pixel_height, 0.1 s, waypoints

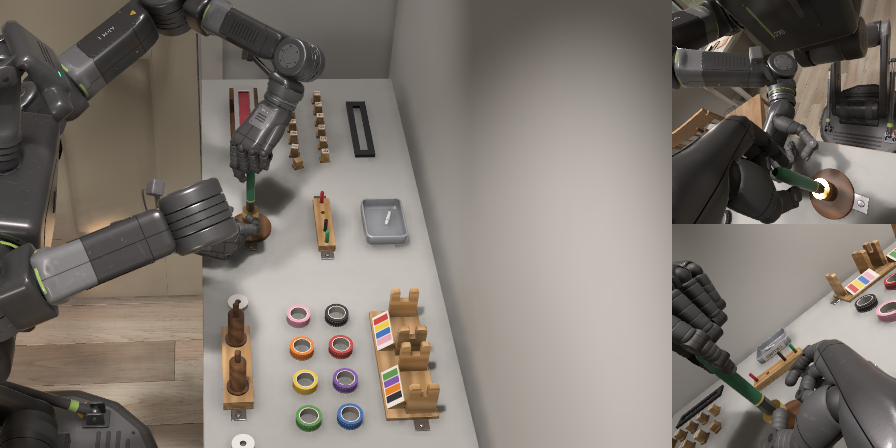R -91 1275 1394, 44 26 86, 89 0 -45, 14, tips 17 26 106, 17 68 107, 6 43 74, -10 40 66, -21 39 60. L -78 1198 1423, 0 100 1, 65 -1 76, 14, tips 15 -27 125, 15 -68 126, 7 -45 65, -10 -42 58, -22 -40 52. Base. Camera 1343, 4 68 73, 100 -6 0

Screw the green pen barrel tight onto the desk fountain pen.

R241212068499501500501t501500500i500500500m500501500r500500500l500500500 L250170145500467500501t500500500i500500500m499502507r500500503l501501504 B500500500
